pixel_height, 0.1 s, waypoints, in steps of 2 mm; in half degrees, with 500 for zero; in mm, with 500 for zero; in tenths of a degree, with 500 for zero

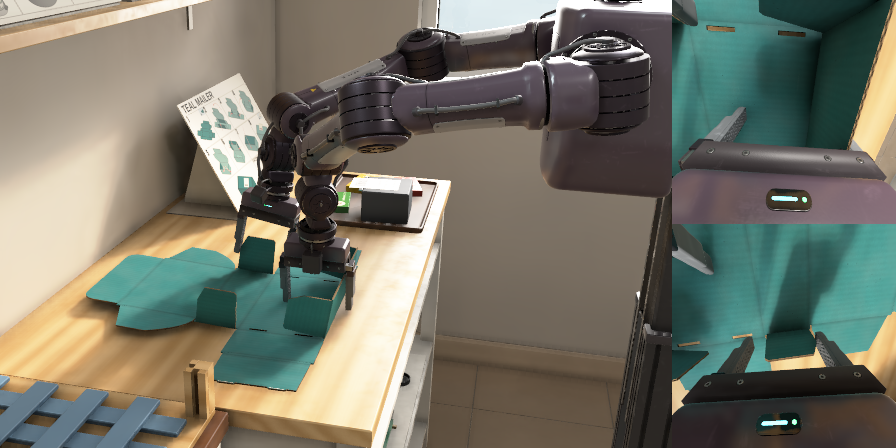R -134 627 1460, -19 98 -3, -96 -18 21, 88. L -21 658 1324, 2 99 10, 97 0 -23, 107. Base. Camera 1534, 1 36 93, 100 -2 0

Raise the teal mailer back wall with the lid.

R268246460500500499499 L317301434500501497501 B500500500
